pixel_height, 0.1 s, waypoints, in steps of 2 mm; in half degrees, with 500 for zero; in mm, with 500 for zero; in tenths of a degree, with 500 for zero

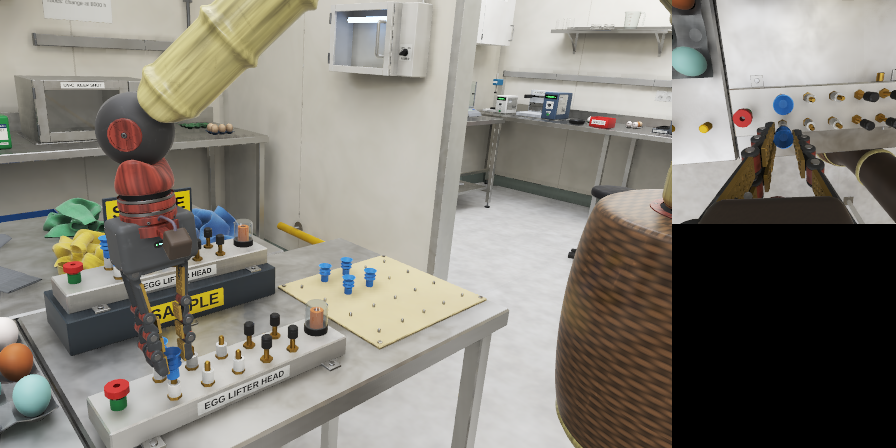R -194 364 580, 8 100 1, 75 -7 66, 24. Base. Camera 1319, 1 31 95, 100 -5 0

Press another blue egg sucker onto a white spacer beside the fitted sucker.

R169351476500500501476 B500500500
